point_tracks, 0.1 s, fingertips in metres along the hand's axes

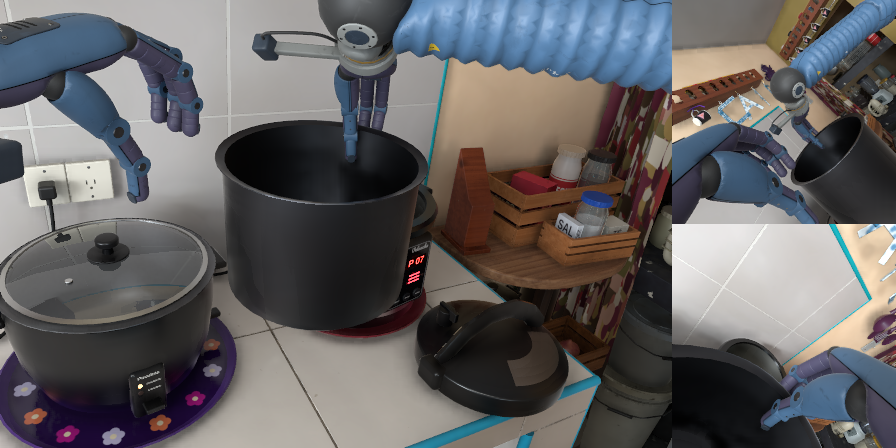R 21 -100 691, -4 78 62, 17 -61 77, 0, tips 15 35 145, 22 50 143, 5 46 141, -10 43 138. L -146 -58 438, 24 47 85, -44 83 -34, 53, tips 15 -8 144, 23 -76 143, 6 -76 142, -10 -76 137. Camera 1565, 8 -88 -47
0: (356.9, 54.4, 0.616)
1: (350.0, 149.1, 0.683)
2: (352.3, 141.4, 0.699)
3 thumb: (0.015, 0.035, 0.145)
4 index: (0.022, 0.050, 0.143)
5 middle: (0.005, 0.046, 0.141)
6 ring: (-0.010, 0.043, 0.138)
10: (55.7, 41.0, 0.336)
11: (130.8, 188.4, 0.426)
12: (179.9, 117.8, 0.450)
13 thumb: (0.015, -0.008, 0.144)
14 index: (0.023, -0.076, 0.143)
15 middle: (0.006, -0.076, 0.142)
16 ring: (-0.010, -0.076, 0.137)

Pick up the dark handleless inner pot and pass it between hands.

0: (351.8, 40.0, 0.614)
1: (343.1, 136.8, 0.680)
2: (343.8, 129.3, 0.695)
3 thumb: (0.016, 0.075, 0.134)
4 index: (0.017, 0.023, 0.127)
5 middle: (0.005, 0.036, 0.135)
6 ring: (-0.010, 0.037, 0.135)
10: (102.6, 45.0, 0.351)
11: (172.1, 184.2, 0.442)
12: (219.4, 115.2, 0.462)
13 thumb: (0.015, -0.006, 0.144)
14 index: (0.023, -0.075, 0.143)
15 middle: (0.006, -0.076, 0.143)
